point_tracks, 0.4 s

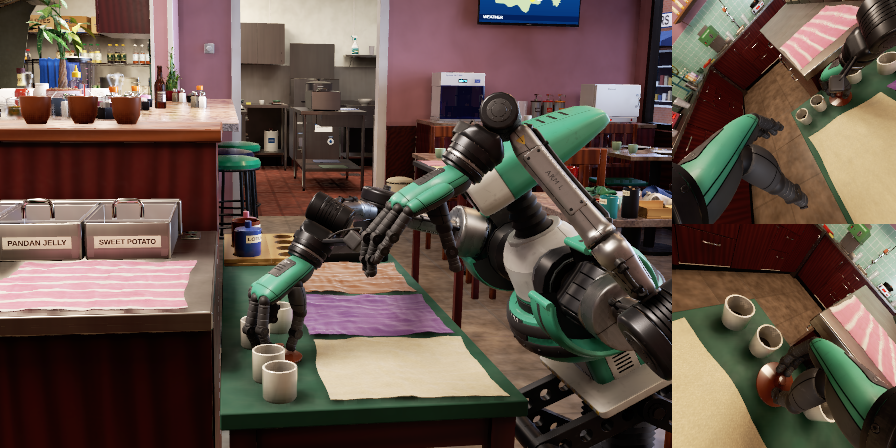R -88 188 1199, 1 99 17, -85 9 -52, 23, tips 15 27 124, 23 64 125, 6 66 125, -10 40 66, -22 39 60. L 101 53 1024, -2 98 18, 99 0 14, 96, tips 15 12 123, 21 -106 124, 4 -106 125, -13 -107 122, -28 -104 102. Base. Camera 432, 2 -98 -18
0: (276.6, 268.6, 1.179)
1: (290.3, 341.7, 1.210)
2: (265.7, 346.5, 1.188)
3: (0.015, 0.027, 0.124)
4: (0.023, 0.064, 0.125)
5: (0.006, 0.066, 0.125)
6: (-0.010, 0.040, 0.066)
7: (-0.022, 0.039, 0.060)
10: (415.1, 173.1, 1.002)
11: (454.0, 262.6, 1.032)
12: (368.4, 263.7, 1.016)
13: (0.015, 0.012, 0.123)
14: (0.021, -0.106, 0.124)
15: (0.004, -0.106, 0.125)
16: (-0.013, -0.107, 0.122)
17: (-0.028, -0.104, 0.102)
base: (0.000, 0.000, 0.000)

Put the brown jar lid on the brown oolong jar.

0: (276.7, 268.3, 1.179)
1: (286.9, 342.1, 1.207)
2: (269.3, 345.6, 1.191)
3: (0.015, 0.034, 0.124)
4: (0.023, 0.057, 0.125)
5: (0.006, 0.060, 0.125)
6: (-0.010, 0.040, 0.065)
7: (-0.021, 0.039, 0.059)
10: (415.1, 173.0, 1.002)
11: (454.0, 262.6, 1.032)
12: (368.4, 263.6, 1.016)
